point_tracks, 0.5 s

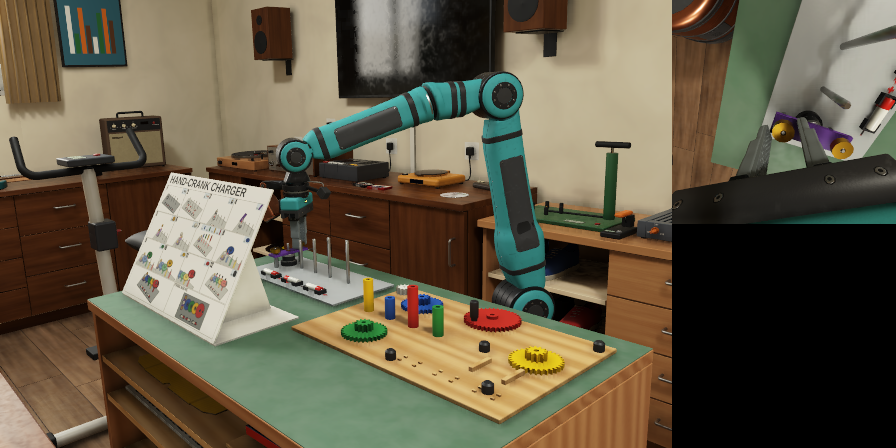R -94 46 1603, 5 97 22, -30 22 -93, 33. Camera 446, -4 -98 -22
0: (295.5, 195.0, 1.577)
1: (302.2, 238.2, 1.628)
2: (294.9, 243.4, 1.578)

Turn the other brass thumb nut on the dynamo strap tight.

0: (295.7, 194.9, 1.577)
1: (291.0, 239.5, 1.619)
2: (306.6, 241.8, 1.587)
